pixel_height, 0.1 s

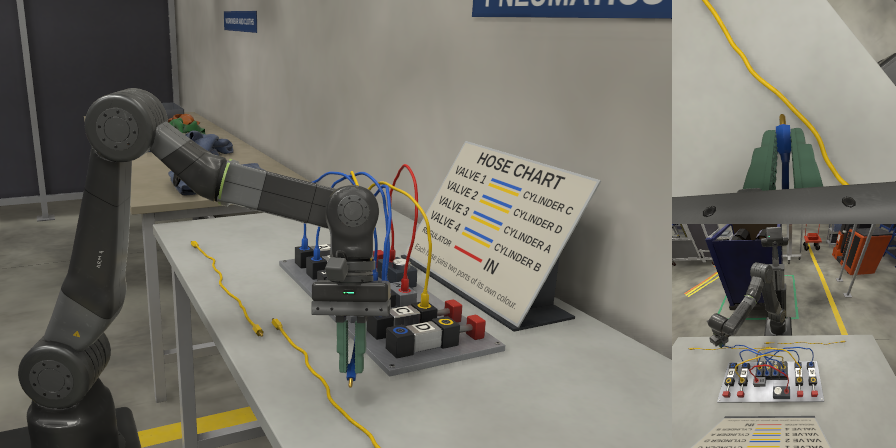R 31 483 864, 2 95 -31, -98 7 16, 12. Base. Camera 551, 0 30 95, 100 -2 0

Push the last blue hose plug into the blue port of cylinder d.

R359350080519499499488 B500500500
